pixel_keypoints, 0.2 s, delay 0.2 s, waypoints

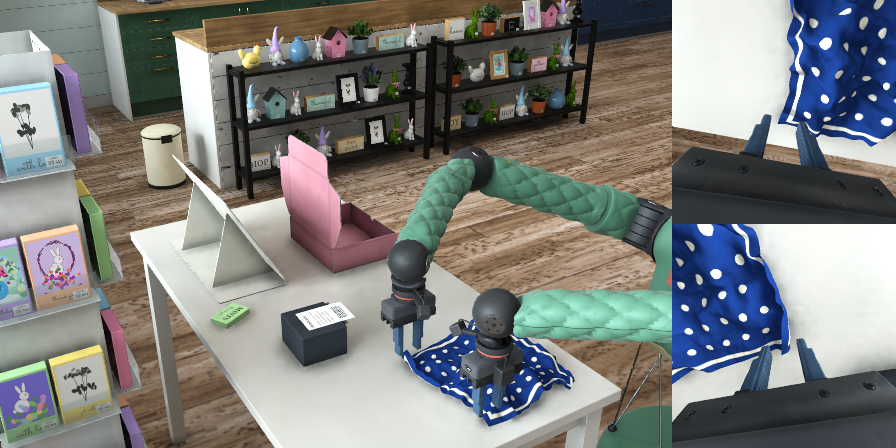R 156 264 1578, 3 91 41, -87 23 -43, 36. L 291 346 1395, 1 90 44, 88 -22 42, 36. Base. Camera 954, -2 -91 -42

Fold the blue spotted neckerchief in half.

R572629509582693510561704510 L655712513662780512639794512 B500500500
